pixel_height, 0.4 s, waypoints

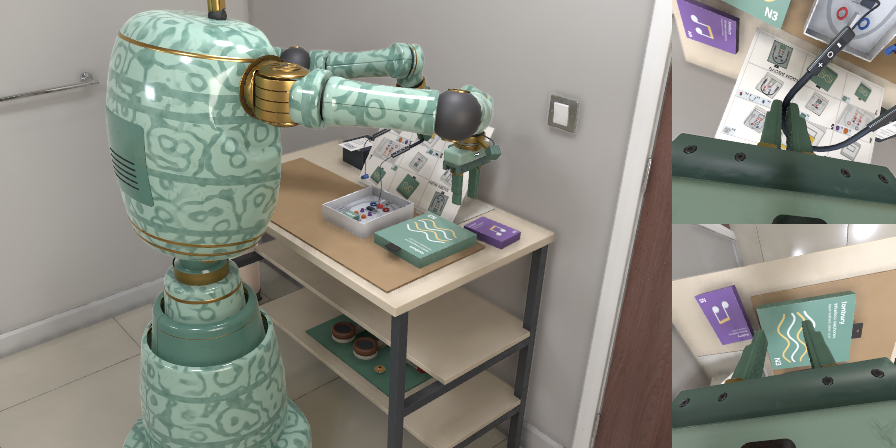R 286 693 1498, 0 100 -1, -75 0 -66, 43. L 211 613 1684, 28 93 24, -73 5 68, 7. Base. Camera 844, 0 45 89, 100 1 0

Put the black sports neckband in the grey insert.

R463195151 L422141208501499501498
